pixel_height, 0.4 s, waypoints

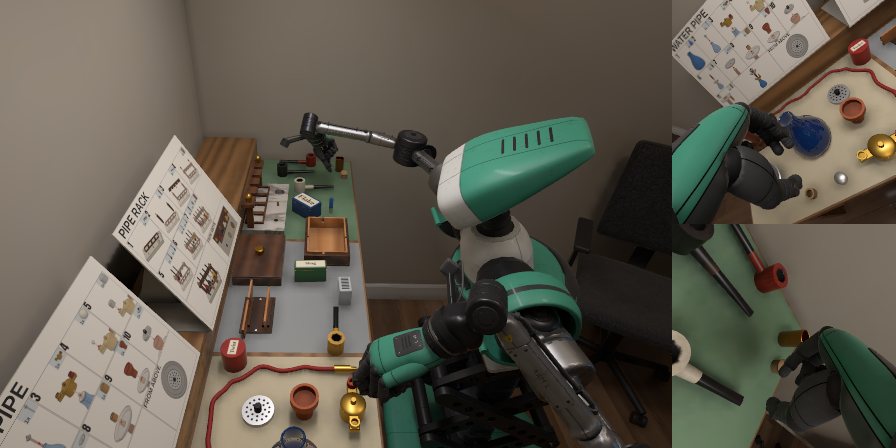R 13 783 1422, 44 89 -9, -2 11 99, 15, tips 15 26 124, 15 68 126, 6 44 74, -10 40 66, -21 39 60. L 108 604 408, 0 100 0, 100 0 3, 31, tips 15 -24 124, 23 -70 125, 6 -70 125, -10 -41 66, -21 -39 59. Base. Camera 867, 3 59 81, 100 -5 0

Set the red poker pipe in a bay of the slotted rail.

R327166081500500500501i500500500m500499500r500500500l500500500 L384383262500500500500t500500500i500500500r500500500l500500500 B559441503
